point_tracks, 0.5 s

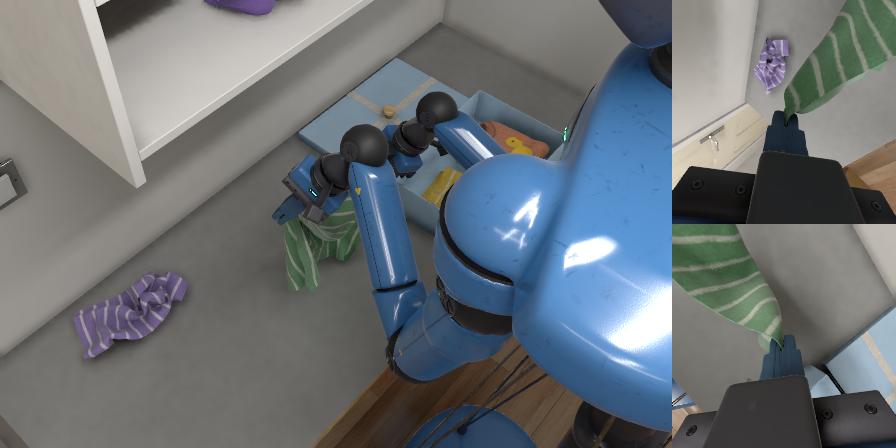R 74 -93 1474, -49 49 72, -36 -87 35, 2. L -92 -17 1259, -61 44 66, 69 70 17, 2. Base. Camera 1333, 1 -61 -79
0: (404.3, 143.9, 1.388)
1: (373.6, 182.1, 1.471)
2: (369.5, 173.0, 1.478)
10: (323.2, 180.0, 1.179)
11: (286.5, 217.4, 1.260)
12: (277.6, 208.5, 1.257)
base: (0.000, 0.000, 0.000)

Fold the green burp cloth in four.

0: (412.4, 131.0, 1.341)
1: (389.6, 168.9, 1.438)
2: (383.5, 161.1, 1.442)
10: (321.1, 202.2, 1.183)
11: (288.9, 243.5, 1.263)
12: (281.3, 234.9, 1.264)
